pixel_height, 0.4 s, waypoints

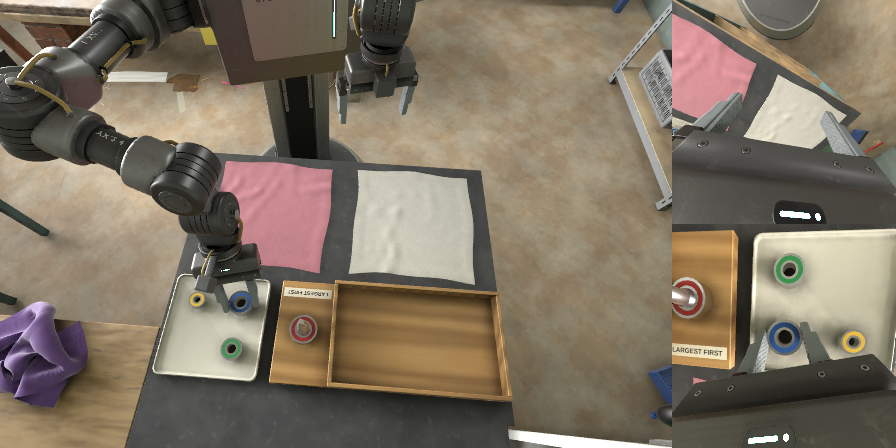R -176 697 185, 9 88 -46, -98 0 -19, 45. L 79 526 514, 0 100 0, 98 0 21, 110. Camera 718, 1 89 46, 100 -1 0

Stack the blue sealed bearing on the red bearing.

R235296057500500500490 L372110192
